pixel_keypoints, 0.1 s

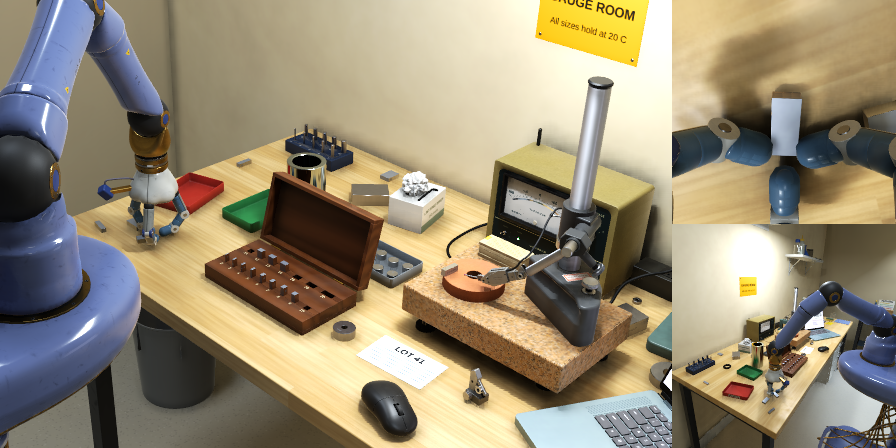R -342 26 1872, -3 87 49, 8 -48 87, 14, tips 0 -16 132, 13 9 132, -11 7 130. Base. Camera 942, 3 -87 -48

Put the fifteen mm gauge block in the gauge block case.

R317435500320522503322515497t500504498i496496497m501499499 B500500500
